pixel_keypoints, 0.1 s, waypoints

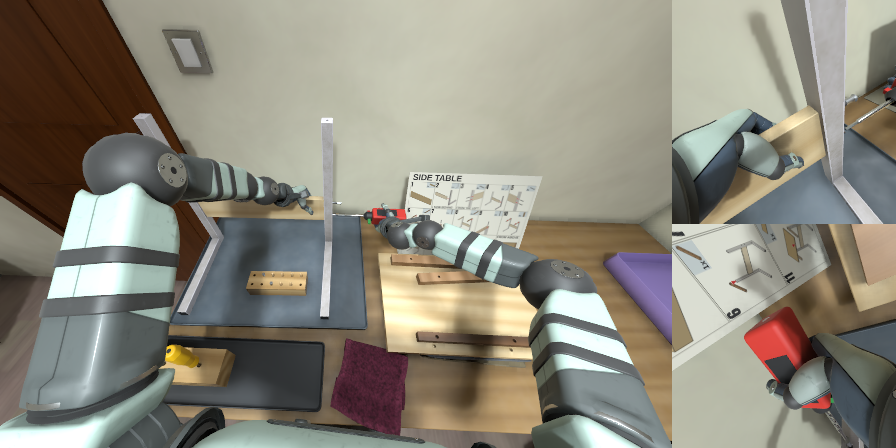R 158 -50 756, -11 -79 61, -2 61 79, 12, tips 12 23 101, 17 50 103, 4 45 103, -11 52 100. L -79 -53 725, 46 60 66, -6 76 -65, 9, tips 12 -22 104, 18 -44 105, 3 -43 105, -10 -43 102. Base. Head 6 48. Camera 698, 1 -65 -76

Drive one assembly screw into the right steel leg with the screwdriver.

R554520499545474505544479493t506540479i500481492m500495498r500497499 L453434497475477502475471493t509451468i498522487m502523483r501508496 B500500500
